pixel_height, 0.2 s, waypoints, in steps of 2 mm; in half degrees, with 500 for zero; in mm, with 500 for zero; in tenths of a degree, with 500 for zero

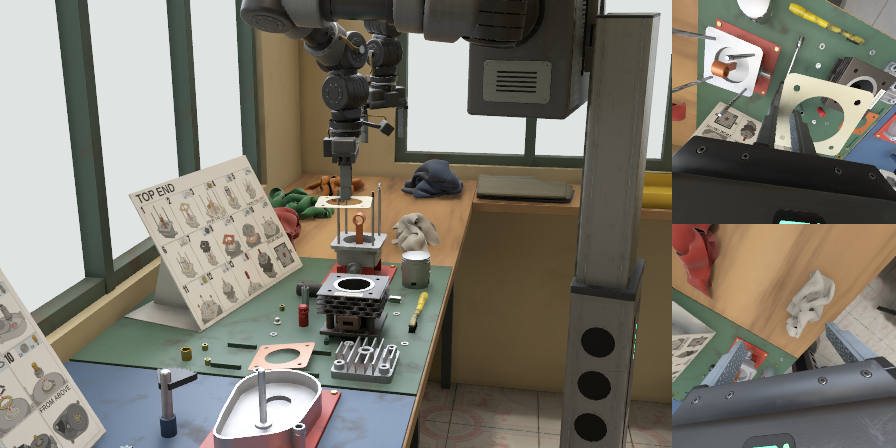R 117 347 1999, 0 100 0, 82 0 57, 110. L 16 393 1580, -1 100 0, -9 0 -100, 18. Base. Camera 1435, 0 28 96, 100 1 0

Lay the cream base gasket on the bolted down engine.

R382134544 L348186525500514499498 B500500500
